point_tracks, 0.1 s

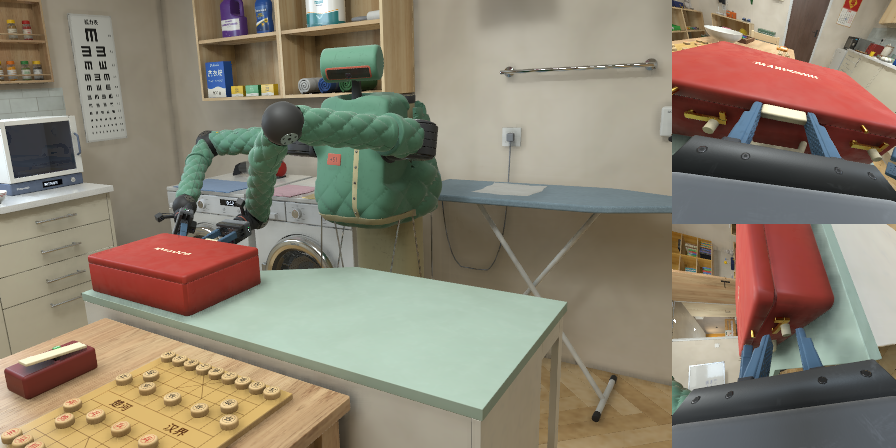R -524 59 1964, 15 59 -79, -39 77 50, 33. L -389 54 1840, -56 38 -74, -82 -10 57, 60. Base. Camera 1375, -5 -97 -24
0: (182.3, 219.7, 2.059)
1: (182.3, 234.4, 1.950)
2: (178.2, 246.3, 1.977)
10: (237.9, 225.4, 1.928)
11: (203.5, 238.5, 1.862)
12: (221.2, 241.4, 1.817)
base: (0.000, 0.000, 0.000)

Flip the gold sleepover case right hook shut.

0: (182.0, 221.0, 2.052)
1: (181.9, 235.9, 1.943)
2: (177.9, 247.9, 1.970)
10: (237.9, 225.6, 1.928)
11: (204.0, 239.0, 1.861)
12: (220.5, 241.7, 1.819)
